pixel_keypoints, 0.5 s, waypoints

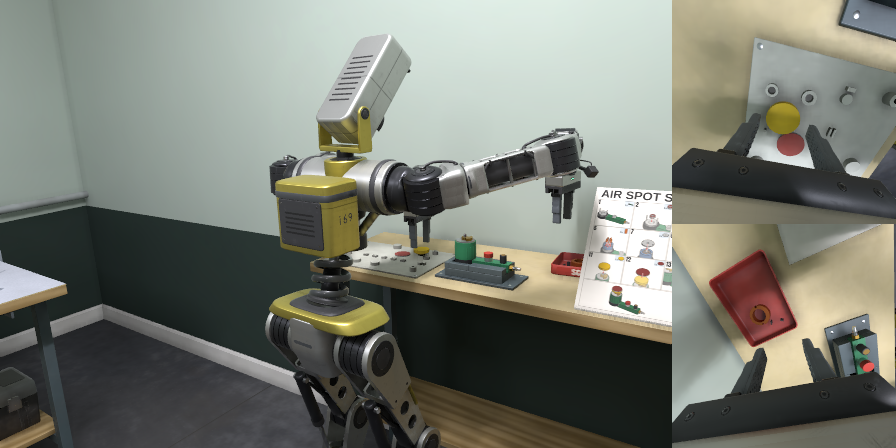R 616 -20 1553, 6 97 24, -73 20 -66, 50. L 266 55 1799, 6 97 24, -63 22 -74, 64. Base. Camera 536, -6 -97 -23

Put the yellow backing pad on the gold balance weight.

R725423500 L583482504 B500500500
